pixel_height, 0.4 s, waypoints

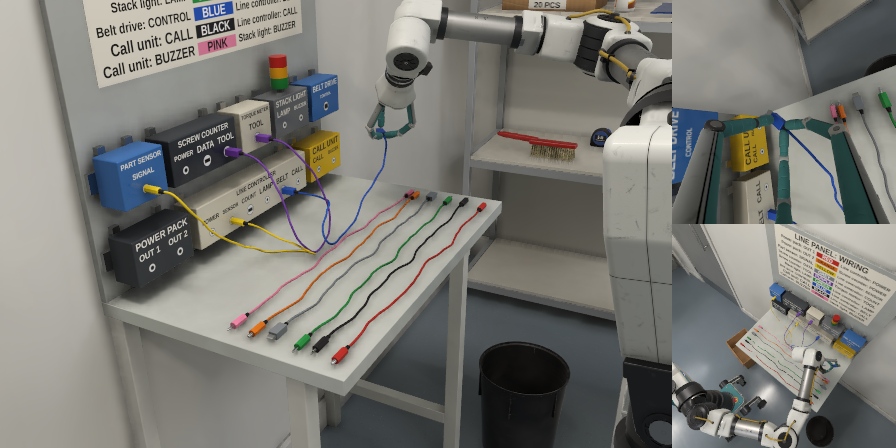R 90 430 1447, -12 75 65, 14 66 -74, 15, tips 0 -24 200, 7 4 198, -8 4 198. Base. Camera 584, -2 41 91, 100 4 0

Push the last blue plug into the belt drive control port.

R382118184501460501485i488499496m511499497 B500500500
